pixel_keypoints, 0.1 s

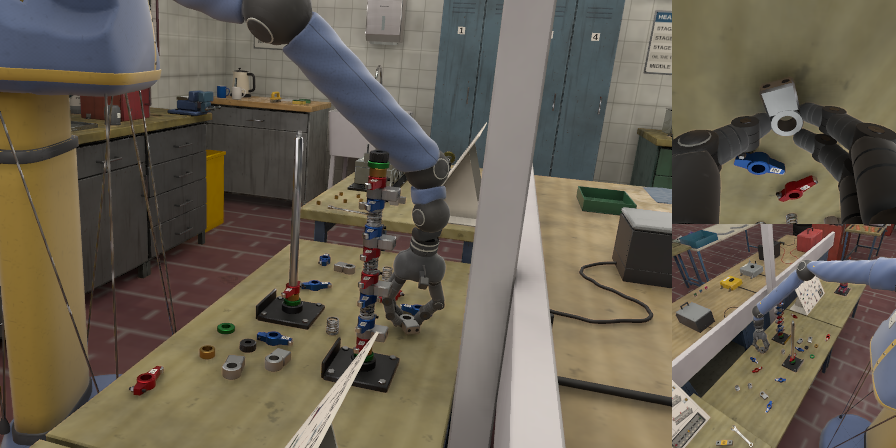R 165 207 1368, -12 86 49, -99 -14 2, 24, tips 0 -24 177, 15 25 179, -15 21 178. Base. Camera 602, 6 -96 -28

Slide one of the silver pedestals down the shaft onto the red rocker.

R577546495573614496561611495t500507498i500492498m500498500 B500500500
